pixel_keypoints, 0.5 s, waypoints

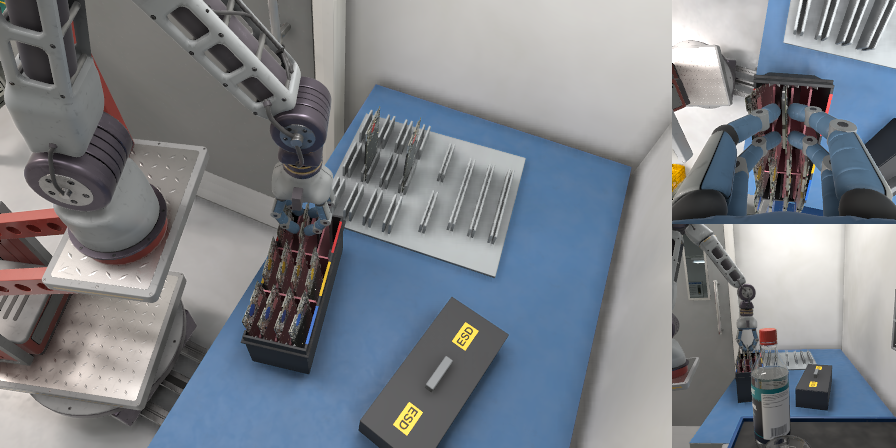R -56 -9 910, -4 54 84, 99 15 -5, 7, tips 18 -11 146, 18 12 146, -18 12 147, -18 -11 146. Base. Camera 916, 0 -54 -84

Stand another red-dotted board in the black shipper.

R462396462454462467473467466t500499500i500501500m500501500r500499500 B500500500
